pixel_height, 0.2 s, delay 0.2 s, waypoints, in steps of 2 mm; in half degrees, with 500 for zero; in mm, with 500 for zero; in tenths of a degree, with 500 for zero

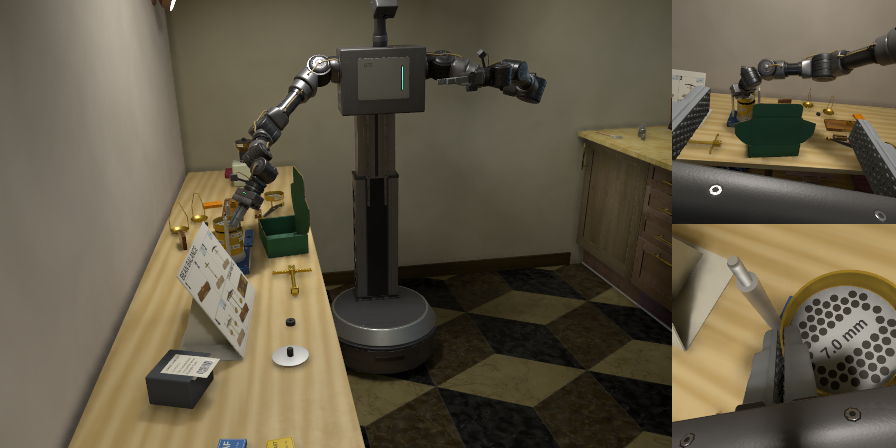R -370 666 1845, -50 75 -45, -67 0 74, 4. L 388 251 2129, -99 7 -11, -10 13 99, 110. Base. Camera 1637, -1 35 94, 100 3 0

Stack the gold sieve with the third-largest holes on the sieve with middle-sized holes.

R233222485500500500496 L444081693
